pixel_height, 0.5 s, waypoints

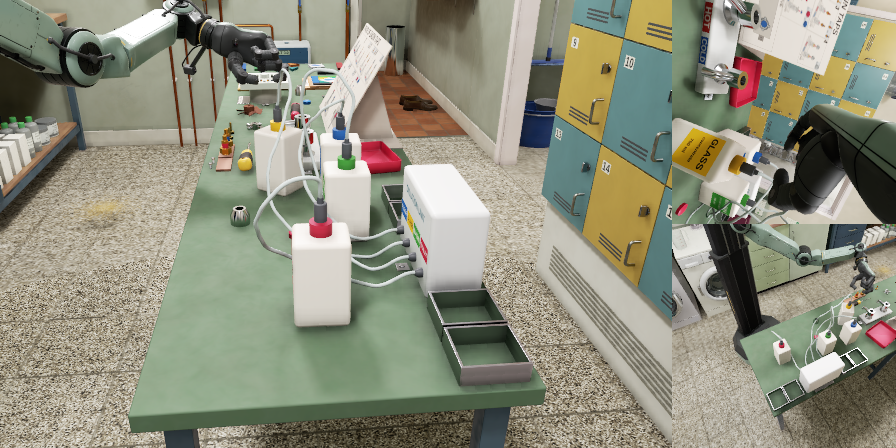R -145 287 1269, 46 41 -79, 86 1 51, 19, tips 21 29 129, 24 82 131, 8 52 83, -13 51 73. Camera 516, 0 45 90, 100 0 0

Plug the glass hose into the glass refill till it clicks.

R261066257500500500505t501498499i499504500m500500506r500497507
